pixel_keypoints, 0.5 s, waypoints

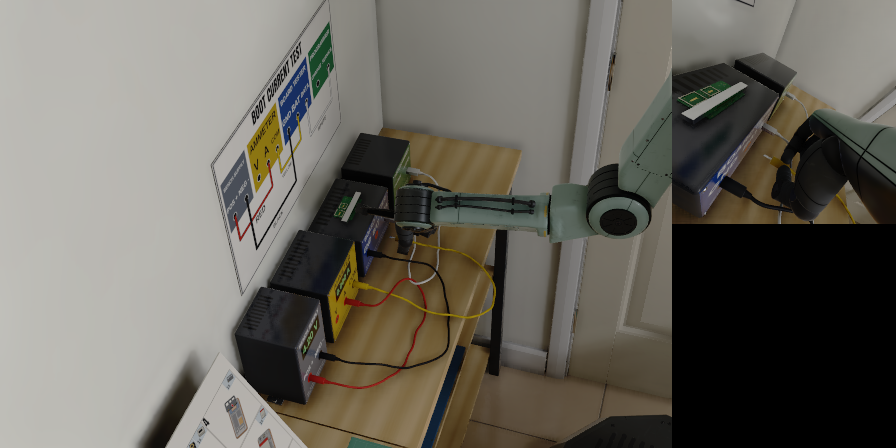R 144 37 1887, -8 67 73, 34 -67 66, 0, tips 22 43 128, 25 66 131, 8 54 76, -14 51 68. Base. Camera 1389, -8 -71 -70

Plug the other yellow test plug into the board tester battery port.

R563461505556530503559517505t504522487i505478485m500500500r500500501 B500500500
